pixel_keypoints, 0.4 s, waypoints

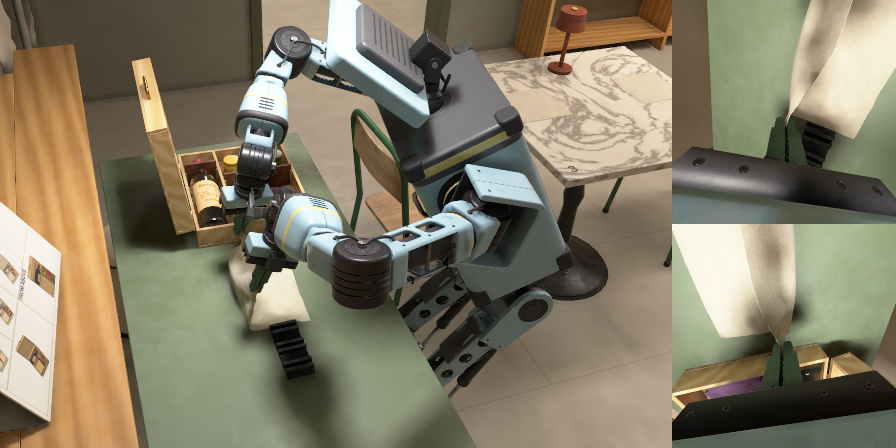R -226 12 1728, -25 70 67, -89 10 -44, 2. L -169 131 1563, -39 78 49, 87 15 47, 2. Base. Camera 1192, 3 -78 -62

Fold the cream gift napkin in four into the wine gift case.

R426466515423519515412521514 L456543518440606516433605518 B500500500
